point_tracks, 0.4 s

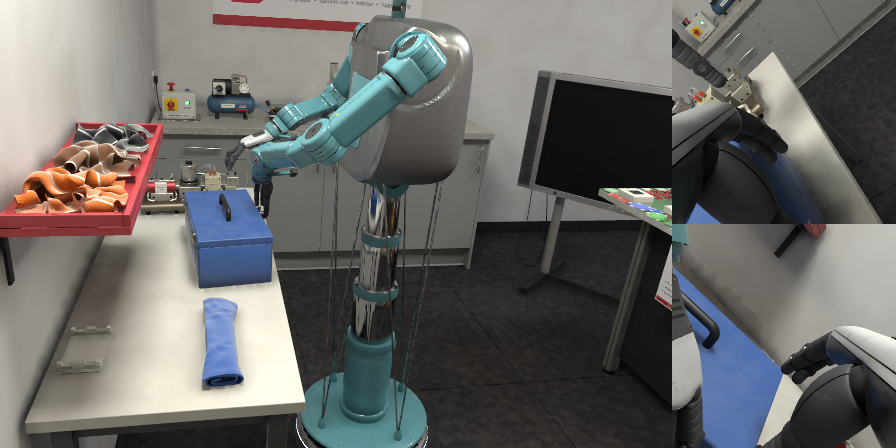R -291 -175 1865, -30 92 27, -88 -16 -44, 90, tips 15 -6 125, 21 99 126, 4 99 126. L -229 -53 1828, -6 93 37, 29 37 -88, 81, tips 15 2 124, 21 -95 125, 4 -94 125. Base. Camera 768, 6 -93 -37
0: (254.1, 132.4, 1.833)
1: (260.4, 171.7, 1.889)
2: (227.8, 164.8, 1.841)
3: (0.015, -0.006, 0.125)
4: (0.021, 0.099, 0.126)
5: (0.004, 0.099, 0.126)
10: (262.8, 169.6, 1.784)
11: (265.2, 212.0, 1.784)
12: (259.4, 200.8, 1.873)
13: (0.015, 0.002, 0.124)
14: (0.021, -0.095, 0.125)
15: (0.004, -0.094, 0.125)
base: (0.000, 0.000, 0.000)

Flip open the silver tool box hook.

4: (0.021, 0.098, 0.126)
5: (0.004, 0.100, 0.126)
10: (262.5, 170.9, 1.792)
11: (264.6, 212.9, 1.794)
12: (259.1, 202.1, 1.880)
13: (0.015, -0.002, 0.125)
14: (0.021, -0.094, 0.125)
